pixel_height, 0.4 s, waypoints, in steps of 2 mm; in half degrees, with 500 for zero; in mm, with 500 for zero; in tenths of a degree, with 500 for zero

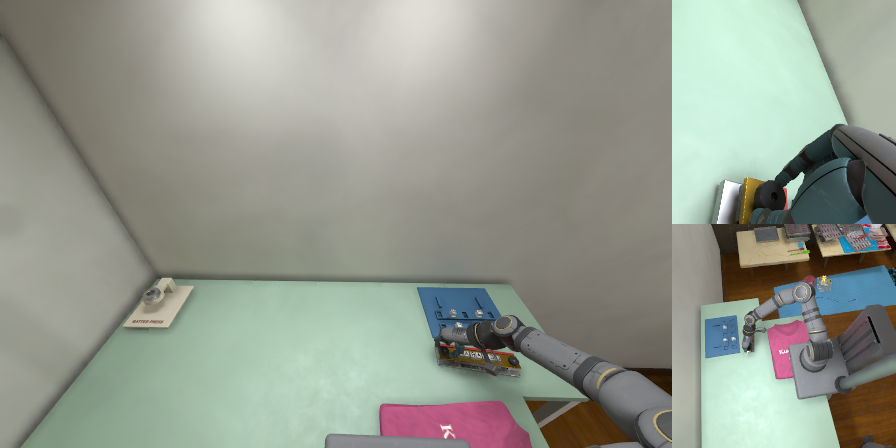R 330 731 367, 1 100 0, -78 1 62, 15, tips 15 20 104, 12 58 105, 5 38 58. Base. Camera 1576, 0 58 81, 100 0 0

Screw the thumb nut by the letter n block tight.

R444349422500500500494t483505500i517495500m500500499 B500500500
